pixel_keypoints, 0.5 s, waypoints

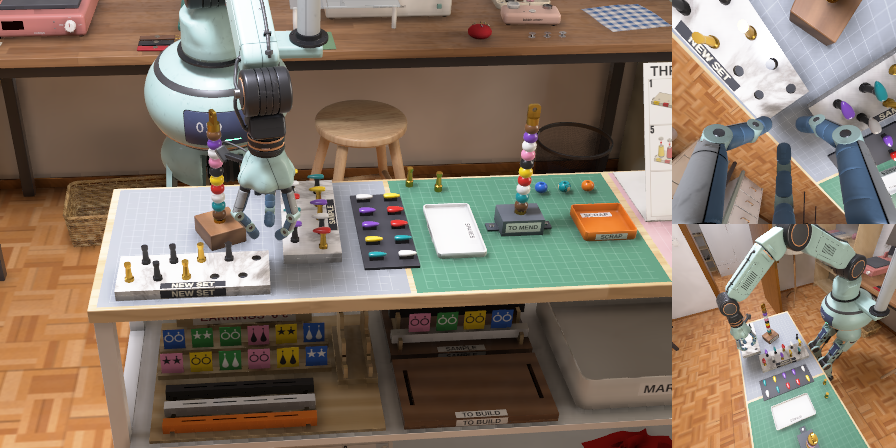R -115 6 1584, -2 84 55, 88 -24 41, 32, tips 0 -24 147, 21 12 147, -20 12 147. Base. Camera 965, 1 -84 -54

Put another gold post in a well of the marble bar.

R503412501488511500516498501t500500500i501500500m500500500 B499500500
